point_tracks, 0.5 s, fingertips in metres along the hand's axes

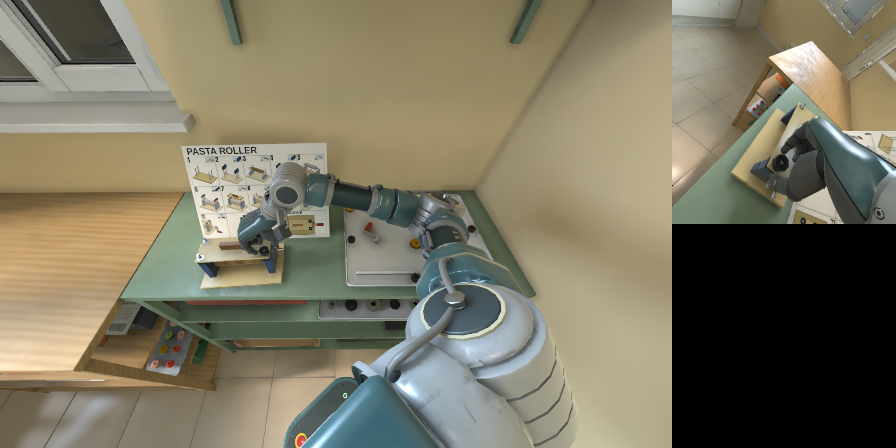R -190 68 588, 3 63 77, -99 13 -7, 20, tips 15 22 124, 15 71 126, 6 43 74, -10 40 66, -21 40 59. Base. Head -39 50. Camera 618, 0 -64 -77
0: (247.7, 219.6, 0.495)
1: (270.4, 248.0, 0.589)
2: (255.1, 250.1, 0.587)
3 thumb: (0.015, 0.022, 0.124)
4 index: (0.015, 0.071, 0.126)
5 middle: (0.006, 0.043, 0.074)
6 ring: (-0.010, 0.040, 0.066)
7 little: (-0.021, 0.040, 0.059)
base: (0.000, 0.000, 0.000)
head: (-0.680, 0.874)

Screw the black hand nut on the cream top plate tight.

0: (247.6, 218.7, 0.495)
1: (267.6, 243.1, 0.598)
2: (256.6, 253.7, 0.577)
3 thumb: (0.016, 0.023, 0.124)
4 index: (0.015, 0.071, 0.125)
5 middle: (0.006, 0.044, 0.074)
6 ring: (-0.010, 0.041, 0.066)
